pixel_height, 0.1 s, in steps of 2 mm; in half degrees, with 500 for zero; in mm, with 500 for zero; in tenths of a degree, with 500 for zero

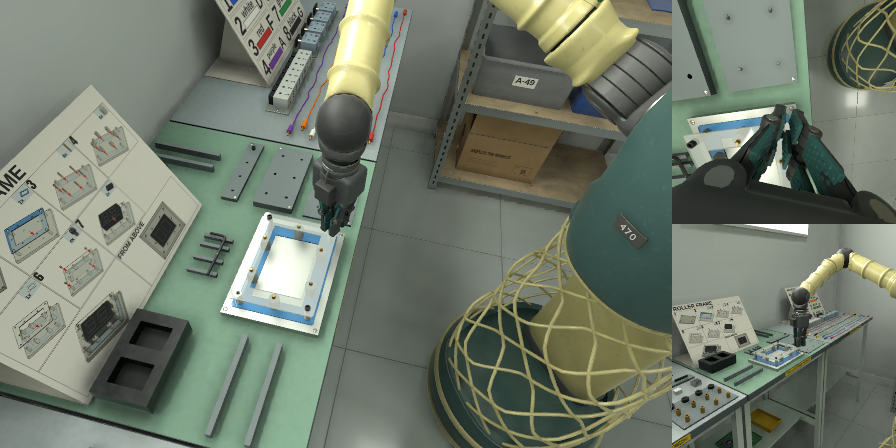R 40 640 529, 1 100 0, 79 0 -61, 8. Base. Camera 1568, 5 77 63, 100 -6 0

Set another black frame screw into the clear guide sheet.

R336221464500548500492 B500500500
